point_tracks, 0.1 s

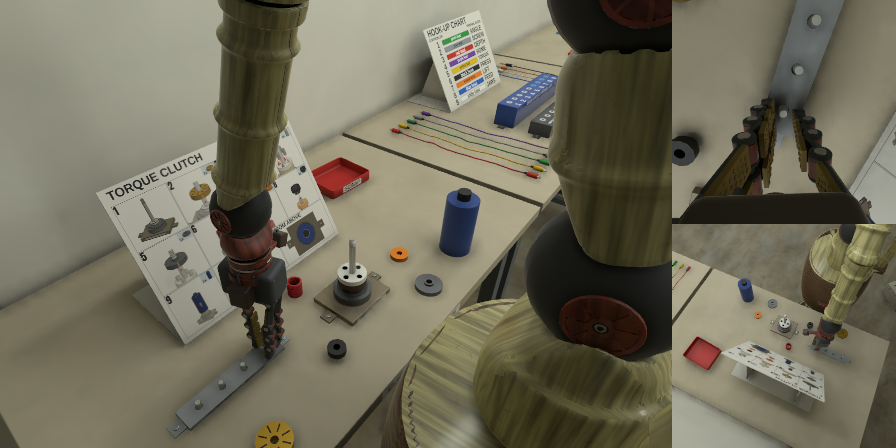R -123 199 750, 2 80 60, -94 -20 29, 18. Base. Camera 638, -2 -80 -60
0: (254.8, 289.2, 0.678)
1: (273.5, 341.7, 0.745)
2: (253.8, 335.6, 0.756)
base: (0.000, 0.000, 0.000)

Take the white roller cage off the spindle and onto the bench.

0: (253.6, 284.5, 0.672)
1: (272.5, 337.8, 0.739)
2: (252.8, 331.6, 0.750)
